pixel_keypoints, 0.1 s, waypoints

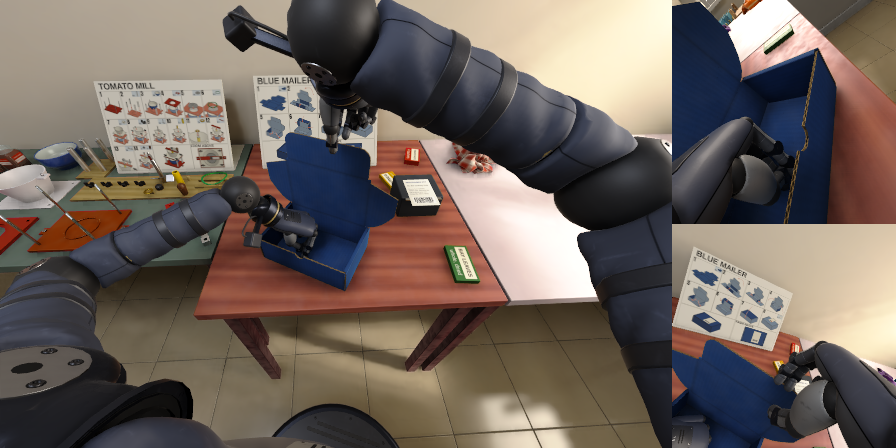R 2 -145 419, -8 50 86, 33 -80 49, 24, tips 15 27 125, 24 67 125, 6 67 125, -10 40 66, -22 40 59. L -80 71 632, 1 68 73, -98 15 -13, 0, tips 15 -50 118, 24 -43 123, 6 -35 120, -10 -42 60, -22 -41 55. Base. Camera 523, 0 -69 -73

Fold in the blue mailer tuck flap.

R509254535496377524506352528t500499500i500500500m500501500r500500499l500501499 L463496519464545516472543516t494504502i506491504m494486508r500500500l500500500 B500500500
